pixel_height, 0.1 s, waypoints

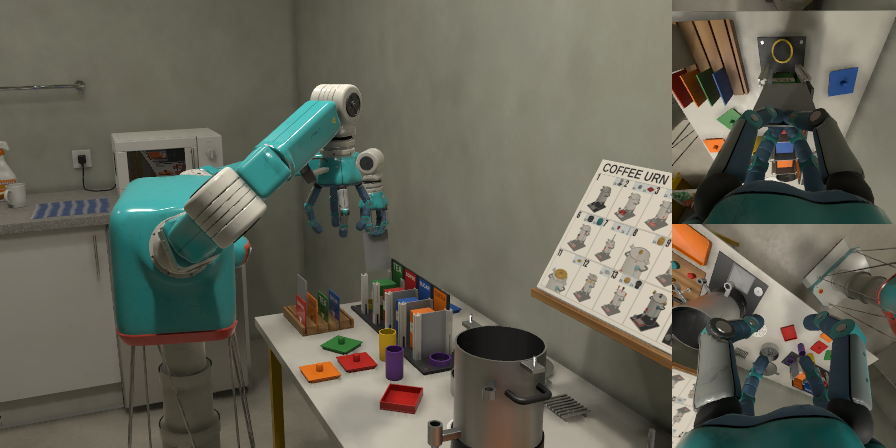R -1 306 1219, 0 100 0, -17 0 99, 60, tips 0 -37 123, 36 0 123, 0 36 123, -36 0 123. L 103 529 2006, 6 100 0, 44 -2 90, 1, tips 0 7 121, 8 0 122, 0 -7 123, -7 0 122. Base. Camera 784, -1 24 97, 100 2 0

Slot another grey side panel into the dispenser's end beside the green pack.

R338224478500500500499t500500500i500500500m500500500r500500500 L374235245500500500499t500478483i466500469m501534466r534500468 B500500500
